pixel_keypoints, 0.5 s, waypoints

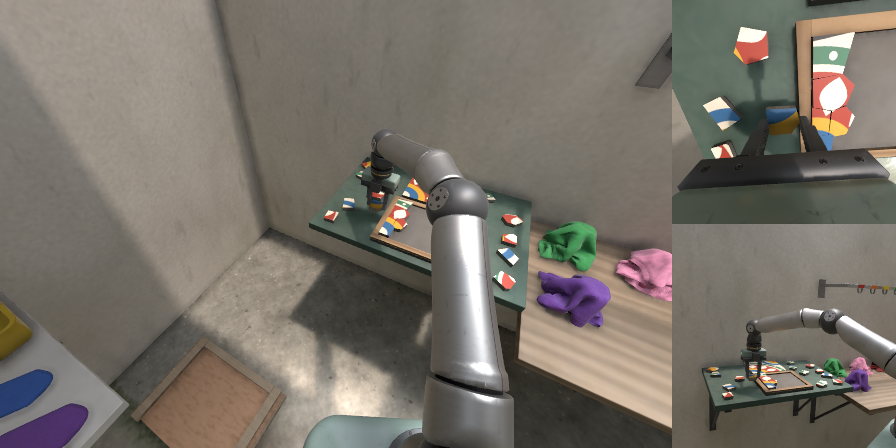R 139 -70 932, 0 71 70, 88 34 -34, 44. Camera 665, 0 -72 -70

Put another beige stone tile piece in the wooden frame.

R560442438547491422562483464
